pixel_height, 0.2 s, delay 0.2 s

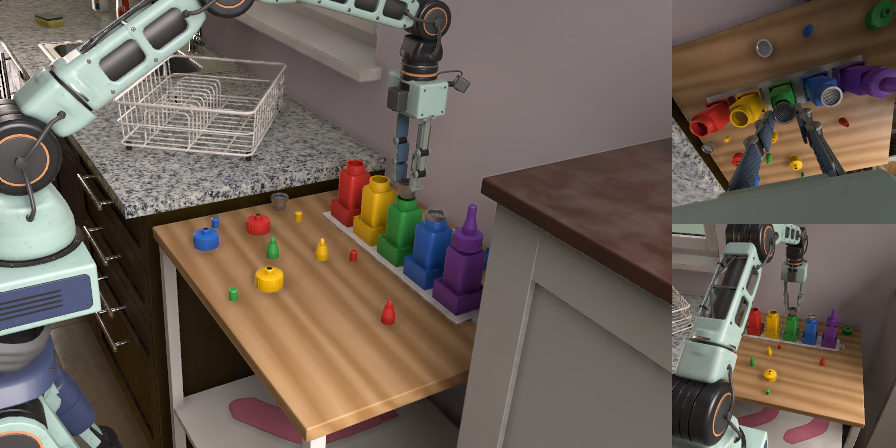R 157 525 1225, 0 100 -1, 51 0 -86, 36. Base. Camera 700, 2 46 89, 100 -5 0

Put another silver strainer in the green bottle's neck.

R406185153501500500520 B500500500
